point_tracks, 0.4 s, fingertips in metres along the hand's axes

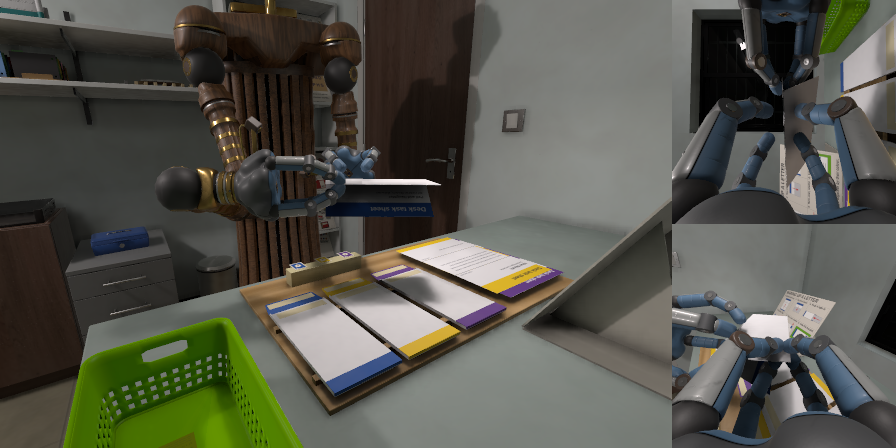R 2 -73 588, 100 -4 3, 5 81 -58, 4, tips 0 -13 175, 10 0 176, 0 10 176, -10 0 175. L 36 -94 675, 4 26 -97, -69 70 16, 49, tips 0 34 179, 35 0 179, 0 -35 178, -35 0 178. Base. Camera 330, -2 -96 -26
0: (269.8, 185.5, 0.585)
1: (335.6, 178.3, 0.594)
2: (336.3, 188.0, 0.581)
3 thumb: (0.000, -0.013, 0.175)
4 index: (0.010, 0.000, 0.176)
5 middle: (0.000, 0.010, 0.176)
6 ring: (-0.010, 0.000, 0.175)
10: (347.7, 172.1, 0.791)
11: (340.8, 190.0, 0.681)
12: (363.9, 166.0, 0.670)
13 thumb: (0.000, 0.034, 0.179)
14 index: (0.035, 0.000, 0.179)
15 middle: (0.000, -0.035, 0.178)
16 ring: (-0.035, 0.000, 0.178)
base: (0.000, 0.000, 0.000)

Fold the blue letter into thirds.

0: (269.9, 185.5, 0.585)
1: (335.7, 179.0, 0.594)
2: (336.3, 187.2, 0.582)
3 thumb: (0.000, -0.010, 0.174)
4 index: (-0.008, 0.009, 0.164)
5 middle: (0.006, -0.006, 0.166)
6 ring: (0.003, 0.000, 0.167)
10: (347.8, 171.4, 0.788)
11: (340.8, 189.4, 0.678)
12: (364.2, 165.1, 0.667)
13 thumb: (0.000, 0.035, 0.179)
16 ring: (-0.035, 0.000, 0.179)
